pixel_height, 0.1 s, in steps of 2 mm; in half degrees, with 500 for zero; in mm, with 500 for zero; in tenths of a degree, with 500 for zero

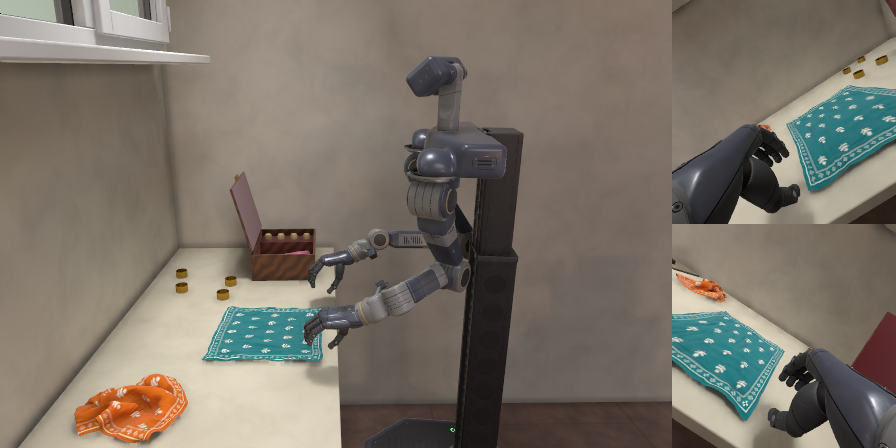R -44 670 1511, -39 91 -18, -91 -41 -8, 41, tips 15 19 124, 21 75 125, 4 75 125, -12 75 122, -28 76 109. L -36 669 1175, -40 90 16, 91 41 -4, 40, tips 15 -19 125, 21 -74 125, 4 -74 126, -13 -74 122, -28 -77 109. Base. Camera 1542, 0 29 96, 100 0 0

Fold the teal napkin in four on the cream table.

R320285437500500499502t500497500i500503500m500503500r500503500l500504500 L320339437500500499502t500503500i500497501m500497500r500497500l500497500 B500500500
